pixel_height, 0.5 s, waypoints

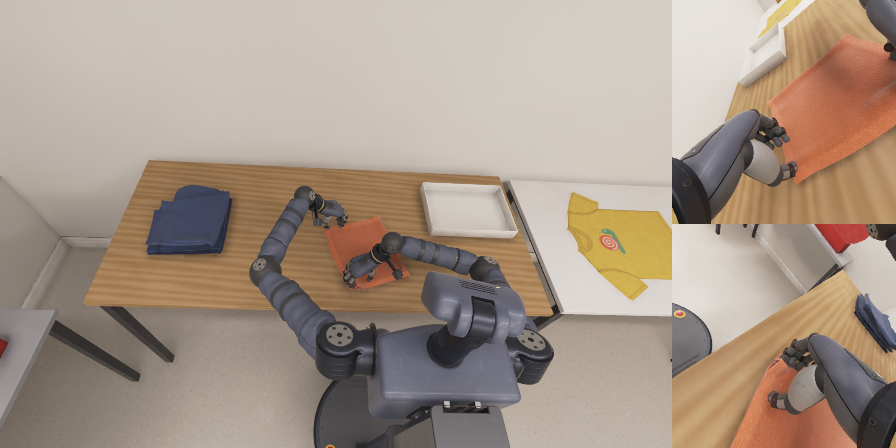R 165 1128 583, 7 100 2, -96 7 -29, 50, tips 15 15 124, 21 79 125, 4 80 125, -12 80 122, -27 82 109. L 66 1091 803, 5 100 1, -96 5 -29, 32, tips 15 -23 124, 21 -70 125, 4 -71 125, -13 -71 121, -28 -72 109. Base. Camera 1152, 5 80 60, 100 -7 0

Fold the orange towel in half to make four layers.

R359281018499500501502t500498500i500503500m500502501r500503500l500502500 L333225061500499499501t500500500i500499500m500500500r500500500l500500500 B500500499
